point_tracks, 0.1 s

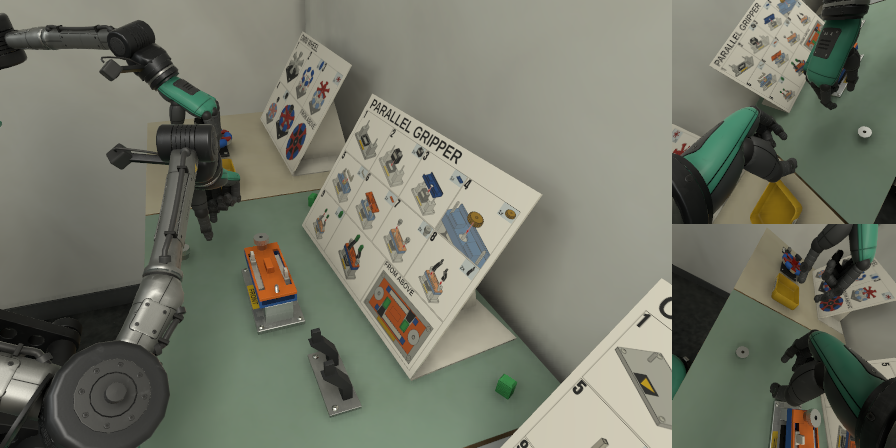R -219 0 784, -1 84 55, -6 -55 84, 22, tips 15 21 124, 15 73 125, 6 43 74, -10 40 66, -22 39 59. L -261 -140 865, -1 84 55, -98 -11 16, 20, tips 15 -22 124, 15 -71 125, 6 -43 74, -9 -40 66, -21 -39 59. Base. Camera 1342, 2 -84 -55
0: (199.6, 160.3, 0.719)
1: (207.8, 229.8, 0.766)
2: (212.1, 216.6, 0.802)
3: (0.015, 0.021, 0.124)
4: (0.015, 0.073, 0.125)
5: (0.006, 0.043, 0.074)
6: (-0.010, 0.040, 0.066)
7: (-0.022, 0.039, 0.059)
10: (189.4, 87.9, 0.799)
11: (190.3, 149.3, 0.868)
12: (209.5, 151.1, 0.862)
13: (0.015, -0.022, 0.124)
14: (0.015, -0.071, 0.125)
15: (0.006, -0.043, 0.074)
16: (-0.009, -0.040, 0.066)
17: (-0.021, -0.039, 0.059)
base: (0.000, 0.000, 0.000)

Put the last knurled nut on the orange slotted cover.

0: (181.1, 165.4, 0.737)
1: (191.6, 233.0, 0.784)
2: (192.4, 220.2, 0.819)
6: (-0.010, 0.040, 0.065)
7: (-0.021, 0.039, 0.059)
10: (189.4, 87.9, 0.799)
11: (190.4, 149.3, 0.868)
12: (209.4, 151.1, 0.862)
16: (-0.009, -0.040, 0.065)
